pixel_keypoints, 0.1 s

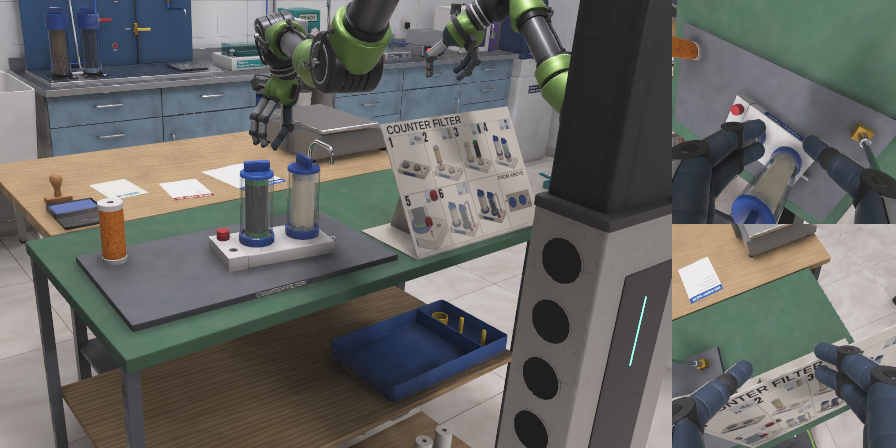R 246 -344 1540, -22 55 80, 94 -8 32, 55, tips 0 -37 145, 12 35 146, -12 35 146. L -148 -182 1504, -28 96 10, 54 7 84, 33, tips 0 26 145, 12 -25 146, -12 -25 147. Base. Camera 605, 4 -93 -37

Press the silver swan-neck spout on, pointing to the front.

R627209500592272500623271501t500499500i500500500m500500500 L479276516466357512449344512t500500500i500500500m500500500 B500500500
